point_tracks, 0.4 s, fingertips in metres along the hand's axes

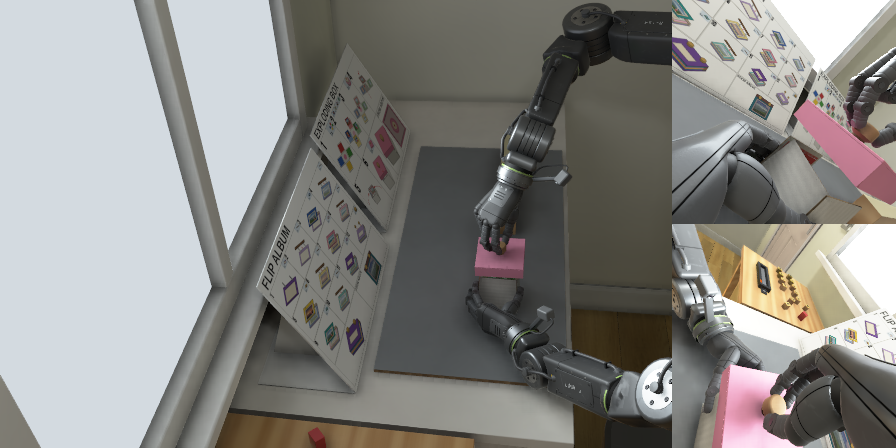R 302 37 1483, 10 77 63, -72 49 -48, 14, tips 13 25 105, 21 52 105, 4 50 105, -8 36 47, -18 35 43. L 305 124 1522, 24 -56 79, 97 8 -24, 68, tips 13 2 105, 17 -79 106, 3 -79 106, -10 -81 103, -24 -84 88. Base. Camera 1901, -10 -77 -63
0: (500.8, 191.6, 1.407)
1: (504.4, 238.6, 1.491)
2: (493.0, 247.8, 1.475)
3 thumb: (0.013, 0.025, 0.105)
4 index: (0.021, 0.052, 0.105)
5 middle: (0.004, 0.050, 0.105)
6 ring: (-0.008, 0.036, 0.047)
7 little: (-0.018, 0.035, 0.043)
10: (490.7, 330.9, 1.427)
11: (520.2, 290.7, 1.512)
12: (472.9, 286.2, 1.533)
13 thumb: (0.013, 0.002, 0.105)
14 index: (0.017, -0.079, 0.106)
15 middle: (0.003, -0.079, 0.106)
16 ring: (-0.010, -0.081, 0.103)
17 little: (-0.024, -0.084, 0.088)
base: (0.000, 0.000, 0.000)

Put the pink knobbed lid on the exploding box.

0: (501.5, 199.5, 1.426)
1: (501.5, 249.2, 1.504)
2: (494.7, 254.4, 1.493)
3 thumb: (0.014, 0.039, 0.100)
4 index: (0.019, 0.045, 0.103)
5 middle: (0.004, 0.043, 0.102)
6 ring: (-0.008, 0.036, 0.046)
10: (490.7, 331.0, 1.428)
11: (516.0, 290.5, 1.514)
12: (476.8, 286.8, 1.531)
13 thumb: (0.011, -0.028, 0.104)
14 index: (0.017, -0.071, 0.107)
15 middle: (0.003, -0.056, 0.102)
16 ring: (-0.010, -0.078, 0.103)
